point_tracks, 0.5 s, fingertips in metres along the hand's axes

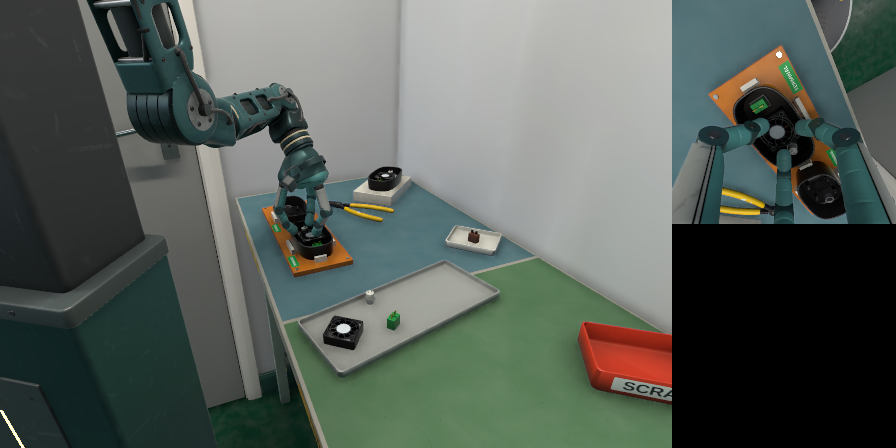R -63 2 812, 0 91 42, -76 -27 60, 38, tips 0 -29 153, 21 12 153, -25 14 153. Base. Camera 1210, -4 -90 -43
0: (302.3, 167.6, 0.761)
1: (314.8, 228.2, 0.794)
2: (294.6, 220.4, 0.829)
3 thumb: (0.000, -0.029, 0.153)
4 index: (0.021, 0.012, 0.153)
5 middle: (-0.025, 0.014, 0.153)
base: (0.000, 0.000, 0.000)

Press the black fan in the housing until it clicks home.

0: (302.7, 167.7, 0.761)
1: (313.8, 226.0, 0.803)
2: (301.5, 221.7, 0.824)
3 thumb: (0.000, -0.017, 0.151)
4 index: (0.010, 0.005, 0.150)
5 middle: (-0.011, 0.007, 0.150)
